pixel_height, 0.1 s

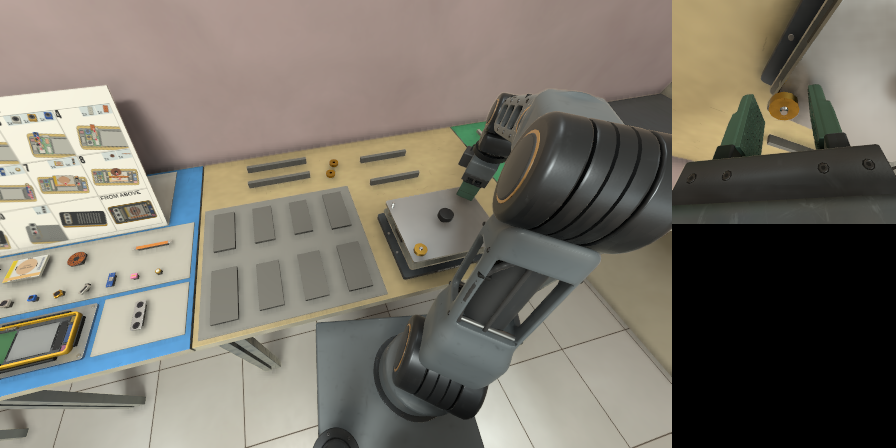R 329 464 444, 0 100 1, -57 1 -82, 45. Base. Head -4 54. Camera 548, 0 81 58, 100 0 0

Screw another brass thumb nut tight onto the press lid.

R467178108500494500500
